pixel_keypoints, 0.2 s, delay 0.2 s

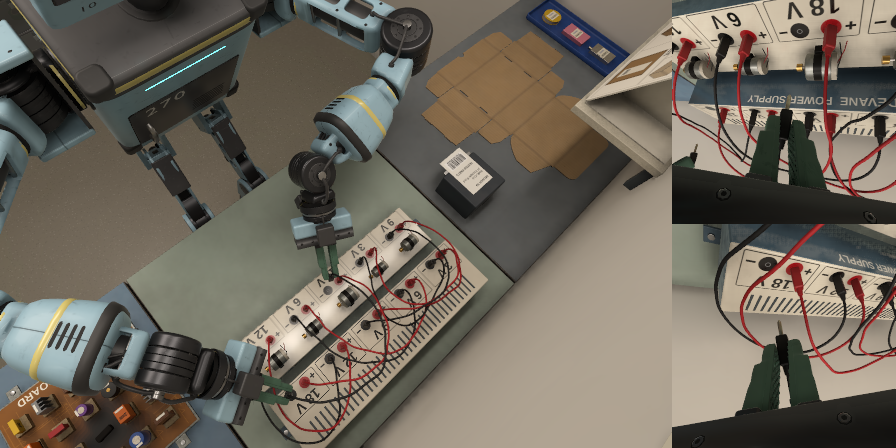R -90 284 664, 65 46 60, 26 -89 38, 10. L -12 96 798, 15 92 37, 96 -23 16, 10. Base. Camera 923, 7 -38 -92

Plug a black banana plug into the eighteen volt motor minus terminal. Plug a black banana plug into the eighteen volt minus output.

R395726590446760580450743574 L480508579495581574487585576 B500500500
